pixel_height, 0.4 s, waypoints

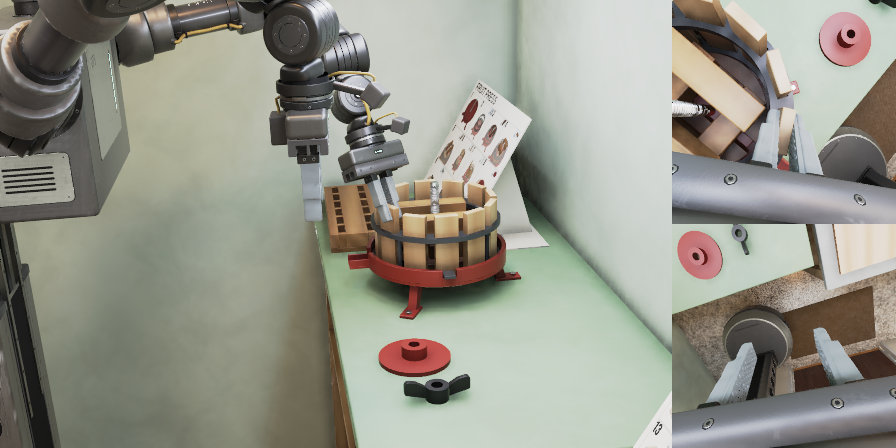R -47 346 1049, 0 100 0, 0 0 -100, 60. L 65 512 1463, 26 89 -38, -83 0 -56, 11. Base. Camera 676, -2 34 94, 100 6 0

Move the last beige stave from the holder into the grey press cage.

R313201330499500499500 L390217155501500500510 B500500500
